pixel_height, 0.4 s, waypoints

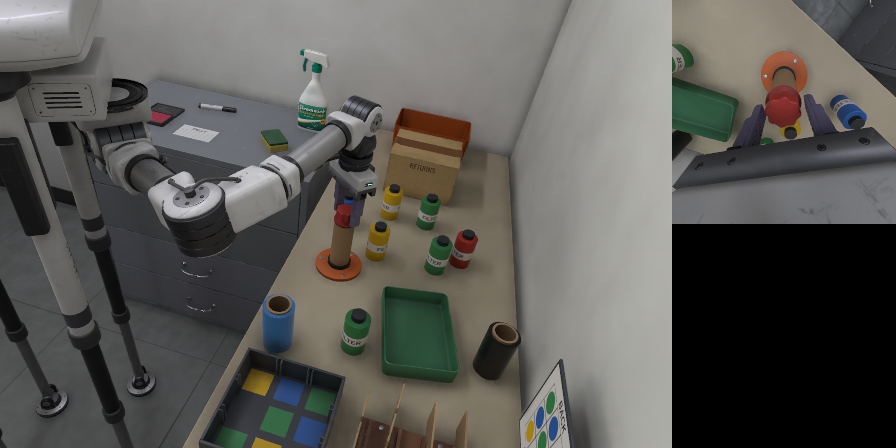R 86 588 799, 0 100 -1, -52 1 86, 54. Base. Camera 742, 7 61 79, 99 -11 0

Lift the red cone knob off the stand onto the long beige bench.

R346212154500583499500 B500500500
